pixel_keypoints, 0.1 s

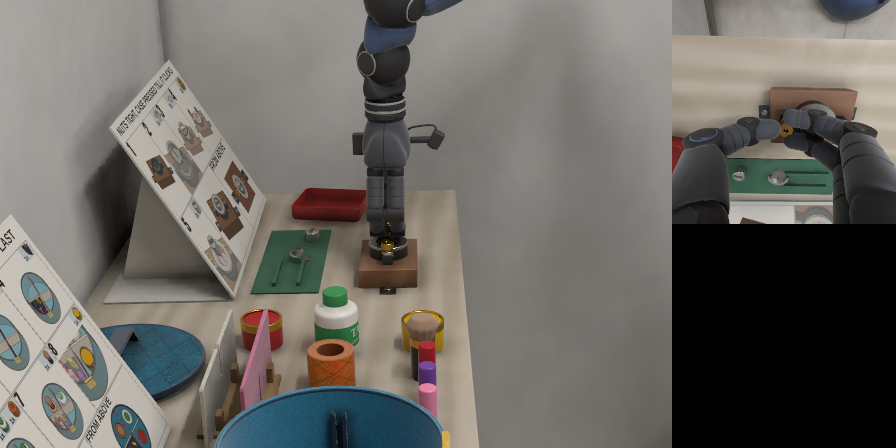R 81 9 1674, 5 93 36, -11 36 -93, 3, tips 0 -15 158, 15 8 159, -15 11 160. Base. Camera 1459, -5 -93 -36

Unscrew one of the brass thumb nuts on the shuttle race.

R548395500549504498553510501t500506496i500497498m500495498 B500500500
